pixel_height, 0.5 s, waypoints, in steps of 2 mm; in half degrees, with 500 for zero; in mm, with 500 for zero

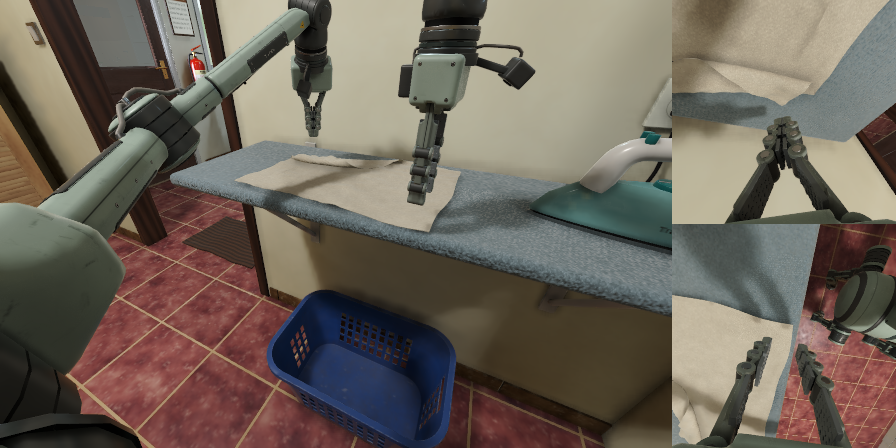R 127 157 364, 0 100 0, -50 0 -87, 38. L -57 149 699, -5 91 40, -99 0 -10, 0. Camera 1090, 0 53 85, 100 0 0

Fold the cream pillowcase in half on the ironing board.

R420190461500500500497 L312133464500500500500
